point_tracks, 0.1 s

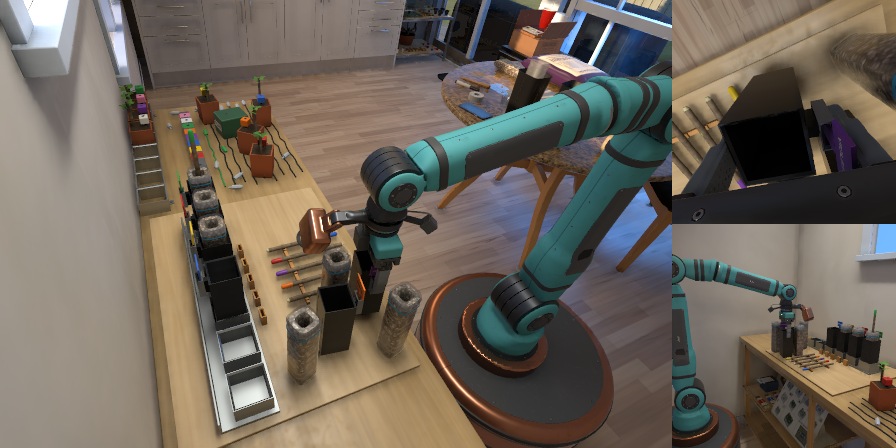R 72 93 768, -8 74 67, 23 67 -71, 78. Camera 1490, 8 -74 -67
0: (380.6, 225.3, 0.687)
1: (364.2, 251.7, 0.802)
2: (378.5, 288.5, 0.733)

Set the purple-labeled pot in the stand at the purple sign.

0: (385.3, 203.7, 0.654)
1: (367.7, 234.9, 0.768)
2: (382.5, 270.7, 0.701)
